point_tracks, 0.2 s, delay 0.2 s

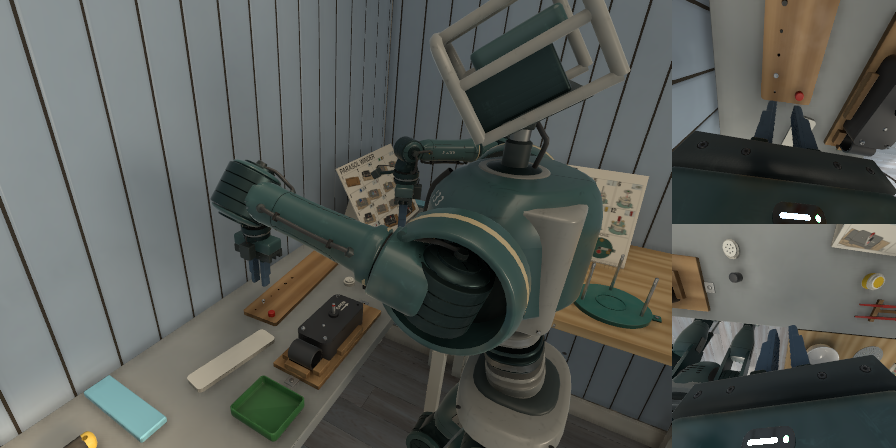R 188 -6 1105, -1 91 43, 22 -41 88, 15. L -187 136 963, -1 90 43, 84 24 -48, 22. Base. Camera 1494, 1 -90 -43
0: (404.4, 180.9, 1.053)
1: (400.5, 223.5, 1.089)
2: (401.4, 218.5, 1.120)
10: (256.0, 234.8, 0.911)
11: (266.0, 280.4, 0.953)
12: (253.4, 275.2, 0.973)
base: (0.000, 0.000, 0.000)

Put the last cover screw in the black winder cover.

0: (404.4, 181.0, 1.054)
1: (400.5, 223.5, 1.089)
2: (401.4, 218.5, 1.120)
10: (253.8, 242.5, 0.935)
11: (264.7, 285.5, 0.981)
12: (249.8, 282.6, 0.992)
